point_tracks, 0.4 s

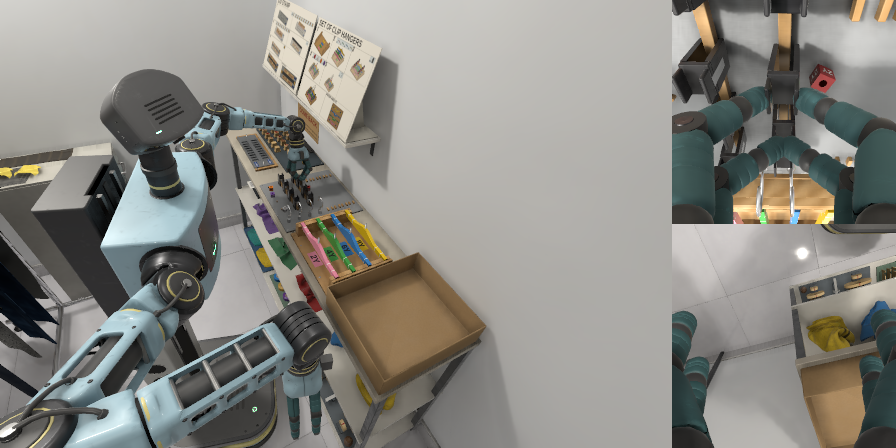R -67 320 623, -7 74 67, -20 -67 71, 112, tips 19 -66 131, 19 66 131, -19 66 131, -19 -66 131. L -151 -200 1396, 5 87 49, 88 -27 39, 13, tips 19 13 129, 19 -16 131, -19 -4 126, -19 5 126. Base. Camera 874, 7 -74 -67
0: (300.3, 362.1, 0.542)
1: (304.9, 429.1, 0.576)
2: (296.1, 357.2, 0.670)
3: (0.019, -0.066, 0.131)
4: (0.019, 0.066, 0.131)
5: (-0.019, 0.066, 0.131)
6: (-0.019, -0.066, 0.131)
10: (296.6, 148.6, 1.337)
11: (303.2, 175.4, 1.402)
12: (296.0, 177.1, 1.389)
13: (0.019, 0.013, 0.129)
14: (0.019, -0.016, 0.131)
15: (-0.019, -0.004, 0.126)
16: (-0.019, 0.005, 0.126)
base: (0.000, 0.000, 0.000)

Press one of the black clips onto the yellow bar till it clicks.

0: (300.1, 362.3, 0.542)
1: (304.8, 429.3, 0.576)
2: (296.0, 357.3, 0.670)
10: (299.1, 140.2, 1.274)
11: (304.4, 169.0, 1.336)
12: (299.8, 170.0, 1.328)
13: (0.019, -0.024, 0.100)
14: (0.019, 0.036, 0.073)
15: (-0.019, 0.036, 0.081)
16: (-0.019, -0.035, 0.081)
